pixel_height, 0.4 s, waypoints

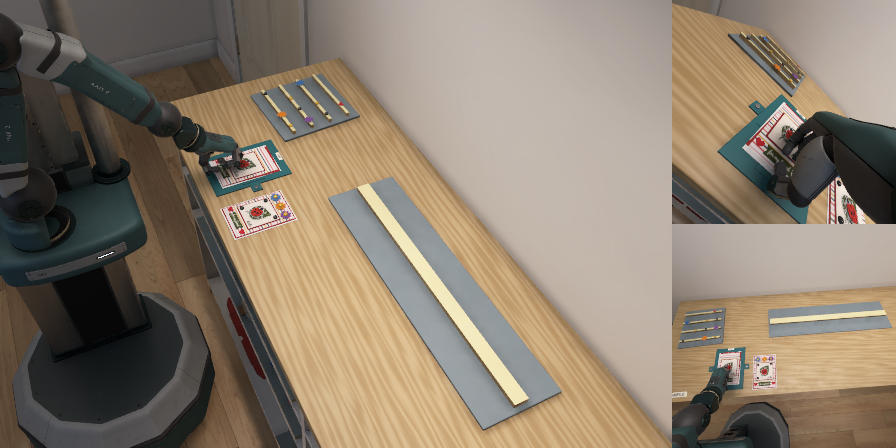R -266 1055 1160, 0 100 0, 89 0 46, 6, tips 18 31 106, 18 62 108, 6 43 73. Base. Camera 1063, 0 73 68, 100 0 0

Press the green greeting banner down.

R221172008500499500494t500504500i501492500m500500501 B500500499
